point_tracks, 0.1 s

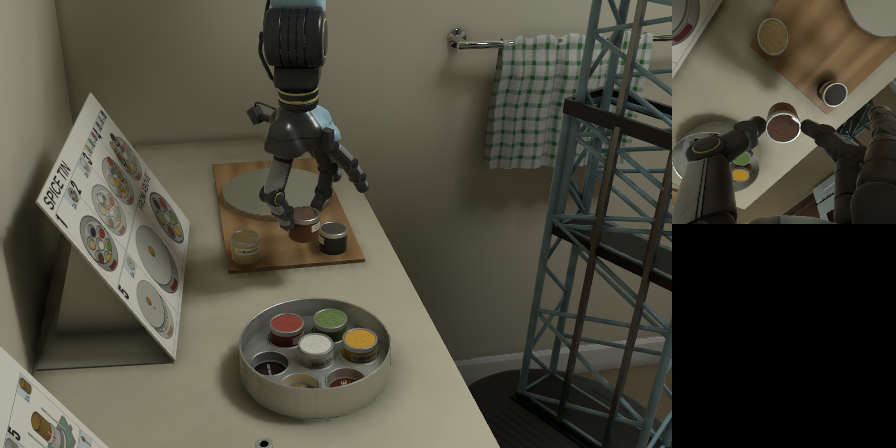R -53 -26 1249, 1 86 51, 66 -39 64, 46, tips 0 -36 176, 30 113 166, 0 33 178, -30 113 166. Camera 711, 2 -88 -47
0: (299.0, 137.9, 1.187)
1: (287.3, 214.5, 1.228)
2: (315.4, 198.8, 1.270)
3: (0.000, -0.036, 0.176)
4: (0.030, 0.113, 0.166)
5: (0.000, 0.033, 0.178)
6: (-0.030, 0.113, 0.166)

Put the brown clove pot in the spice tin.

0: (306.2, 152.1, 1.142)
1: (297.0, 229.0, 1.188)
2: (320.5, 216.7, 1.219)
3: (0.000, -0.033, 0.175)
5: (0.000, 0.028, 0.177)
